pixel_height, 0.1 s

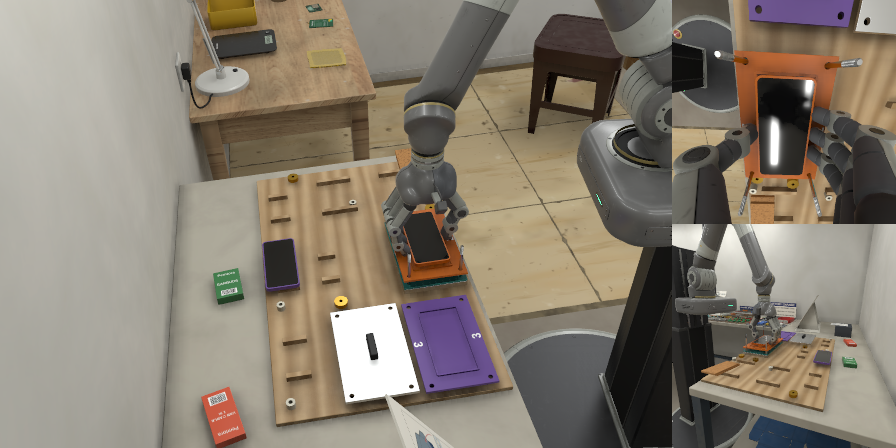R 113 895 1011, -2 100 0, -99 -2 -13, 66, tips 0 -46 176, 30 43 178, 0 43 178, -30 43 178. Base. Camera 966, -4 65 76, 100 7 0

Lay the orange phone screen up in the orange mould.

R423233071500500500502t500498500i500502500m500502500r500502500 B500500500
